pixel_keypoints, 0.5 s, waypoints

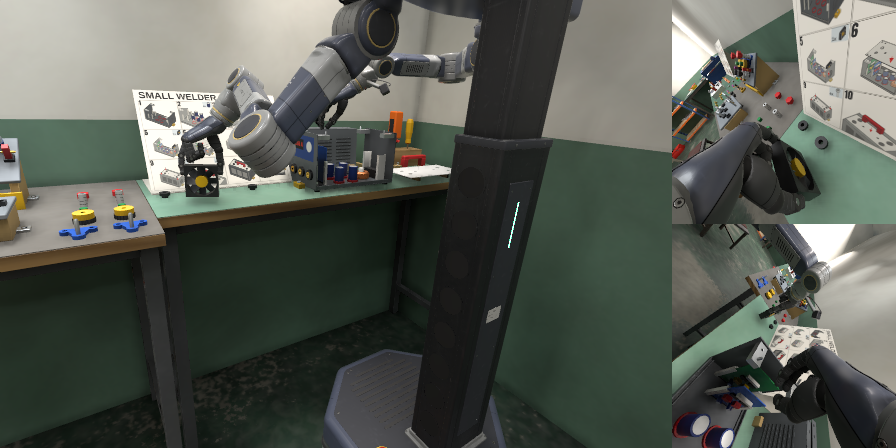R -34 -302 1115, -36 75 56, -83 2 -56, 8, tips 14 35 124, 23 58 125, 6 59 125, -10 40 66, -22 39 60. L -341 -137 930, -5 94 34, 98 -2 22, 50, tips 15 -3 125, 14 -91 125, 6 -45 63, -10 -43 56, -21 -42 51. Base. Camera 1104, 5 -94 -34

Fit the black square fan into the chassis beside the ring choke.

R509246494504309492492306497t500500500i500499500m500500500r500499500l500500499 L405336579416405565397403587t501471498i502528498m500500500r500500500l500501500 B500500500
